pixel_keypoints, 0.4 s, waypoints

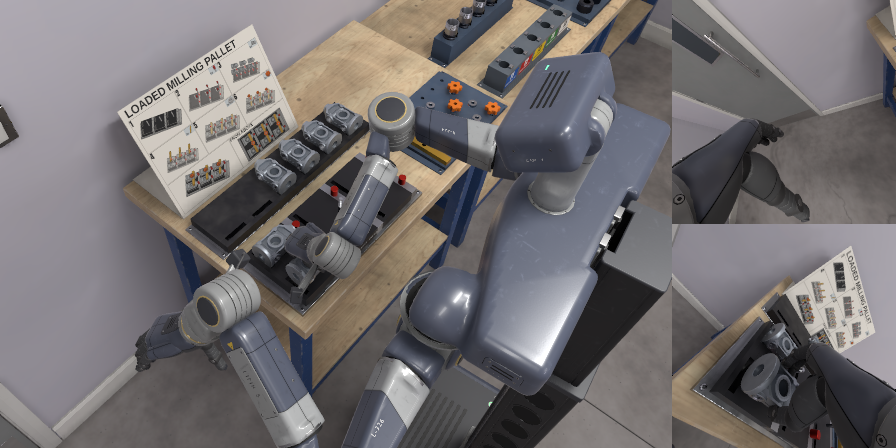R -56 79 1346, 19 34 92, -77 -53 35, 48, tips 14 15 124, 24 79 125, 6 79 125, -10 43 56, -22 42 51. L -242 216 1000, 4 69 72, 97 15 -20, 96, tips 15 12 123, 21 -106 124, 4 -106 125, -13 -107 122, -28 -104 102. Base. Camera 1215, 3 -59 -81

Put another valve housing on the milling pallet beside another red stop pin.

R460529502482564504464544500t503543485i498477495m499477493r500500500l500500500 L334633500384707500319687500 B500500500
